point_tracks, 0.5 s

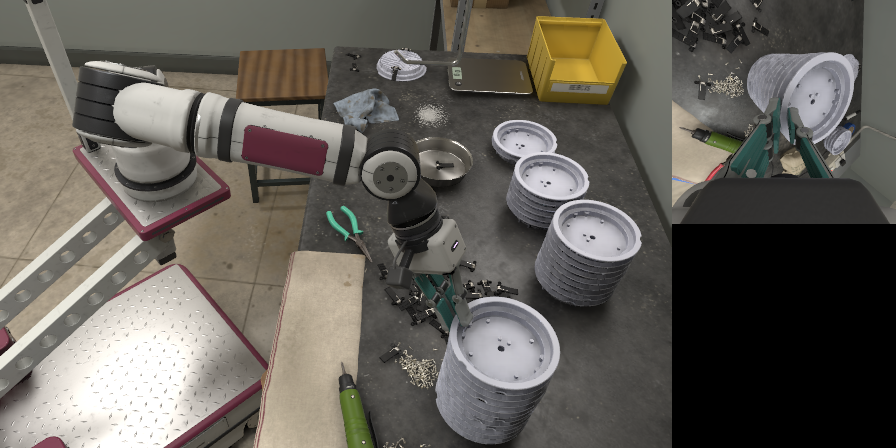R 169 124 793, 42 80 43, 73 -1 -69, 9. Camera 855, 0 -69 -72
0: (425.7, 244.5, 0.741)
1: (446.7, 310.6, 0.803)
2: (465.0, 312.7, 0.783)

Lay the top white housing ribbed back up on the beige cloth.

0: (426.4, 240.8, 0.736)
1: (450.5, 307.9, 0.795)
2: (463.0, 309.2, 0.781)
